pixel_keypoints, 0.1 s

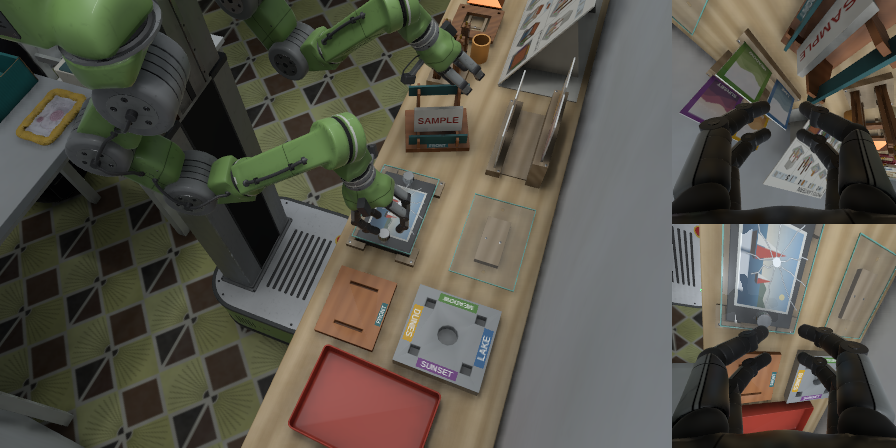R 102 -7 996, 40 50 77, 91 -8 -41, 32, tips 18 -24 147, 18 24 147, -18 24 147, -18 -24 147. L 270 -308 1065, 66 31 69, -42 -60 68, 32, tips 18 24 147, 18 -24 147, -18 -24 147, -18 24 147. Base. Camera 986, -11 -50 -86

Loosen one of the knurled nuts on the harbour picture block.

R536449510532498514560505516i500500500m500500500r500500500 L597234500620275498633288502t500500500i500500500m500500500r500500500 B500500500
